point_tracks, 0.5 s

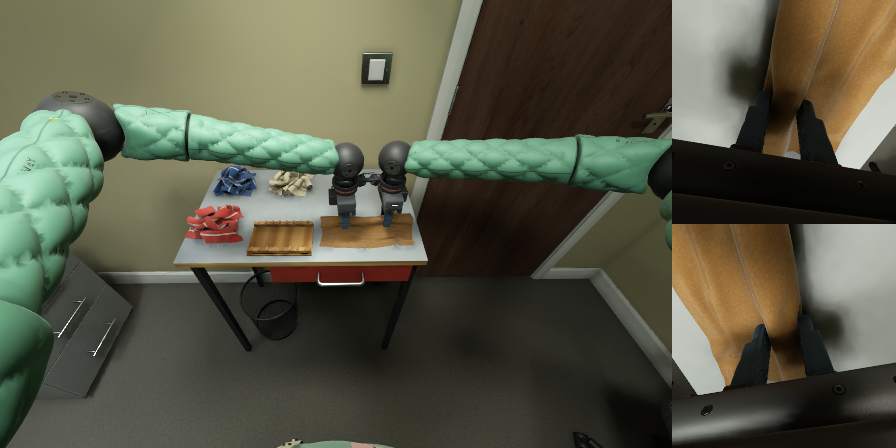R 149 -16 829, 0 69 73, -6 -72 69, 27. L 26 -11 823, 1 69 73, 7 73 -68, 27. Base. Head 0 46. Camera 1417, 0 -69 -72
0: (390.2, 186.3, 0.742)
1: (386.0, 223.3, 0.813)
2: (383.0, 212.1, 0.846)
10: (344.3, 188.2, 0.736)
11: (344.3, 225.2, 0.807)
12: (342.9, 213.9, 0.839)
base: (0.000, 0.000, 0.000)
head: (-0.001, 0.800)

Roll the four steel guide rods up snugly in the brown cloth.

0: (390.2, 186.3, 0.742)
1: (386.0, 223.1, 0.813)
2: (383.1, 212.2, 0.845)
10: (344.1, 189.7, 0.741)
11: (344.3, 227.5, 0.809)
12: (342.6, 214.1, 0.847)
